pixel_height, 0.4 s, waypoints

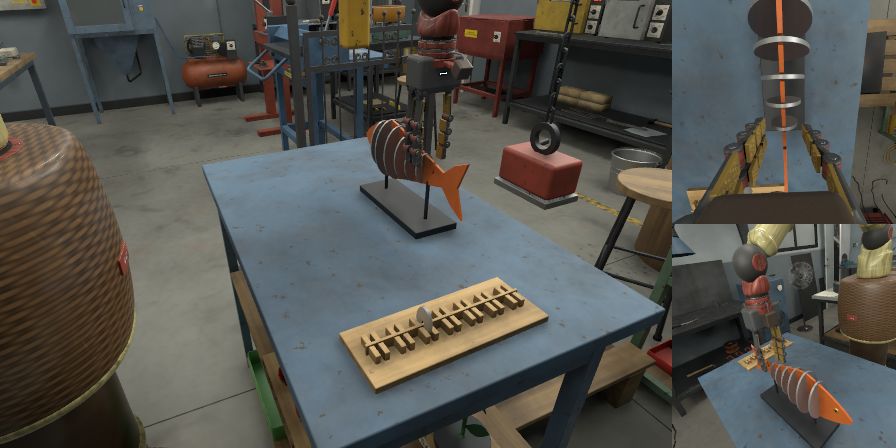R 171 294 795, 0 100 0, 92 0 40, 51. Base. Camera 459, -2 50 87, 100 3 0

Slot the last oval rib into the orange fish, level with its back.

R428138202500528500493 B500500500
